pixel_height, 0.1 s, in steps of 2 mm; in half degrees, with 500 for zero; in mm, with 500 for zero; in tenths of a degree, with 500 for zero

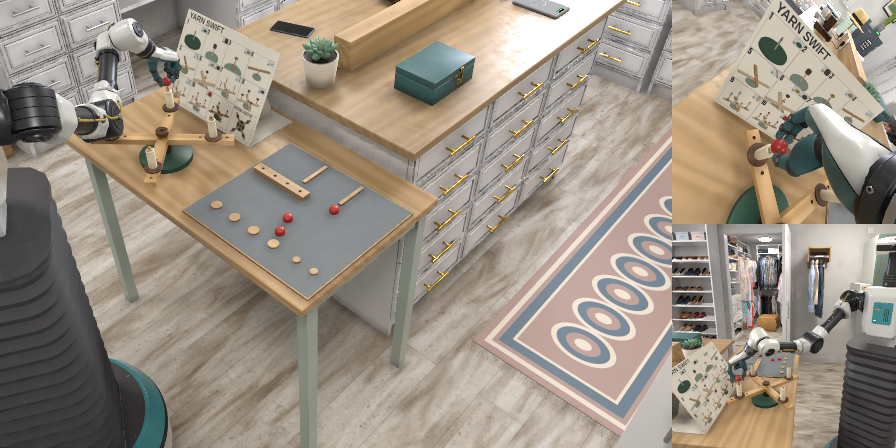R -490 1109 1800, 0 100 0, 66 -1 75, 20, tips 14 28 125, 24 63 125, 6 63 125, -10 43 56, -22 42 51. Base. Camera 2088, 1 69 73, 100 -2 0

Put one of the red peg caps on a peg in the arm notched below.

R165081485500500500485t502518495i498492498m500491497r500500500l501500501 B500500500
